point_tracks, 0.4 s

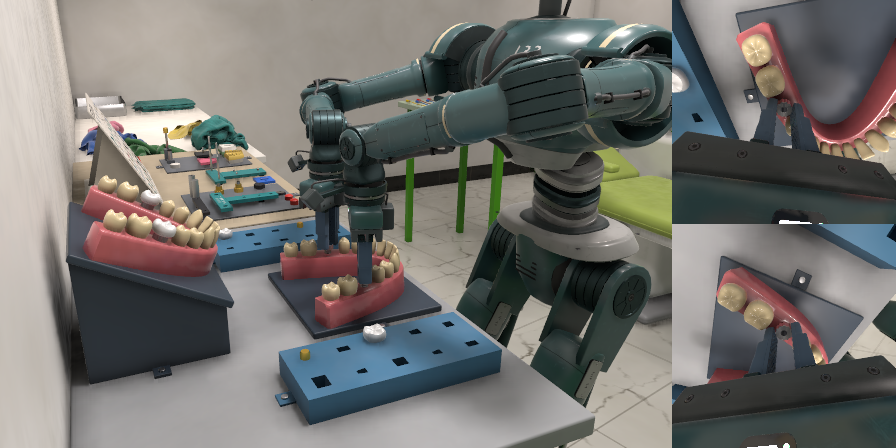R -15 30 1104, 1 95 33, 54 -28 80, 19. L 46 78 965, 2 94 33, -3 -33 94, 18. Base. Camera 469, -2 -94 -33
0: (326.1, 176.3, 1.065)
1: (320.9, 242.5, 1.088)
2: (332.6, 236.1, 1.120)
10: (363.4, 200.5, 0.926)
11: (362.7, 266.8, 0.984)
12: (364.4, 276.4, 0.947)
base: (0.000, 0.000, 0.000)

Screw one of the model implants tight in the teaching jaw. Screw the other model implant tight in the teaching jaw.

0: (325.9, 176.0, 1.066)
1: (324.6, 244.3, 1.079)
2: (329.0, 234.1, 1.130)
10: (364.6, 200.4, 0.926)
11: (356.5, 265.7, 0.988)
12: (372.4, 277.5, 0.943)
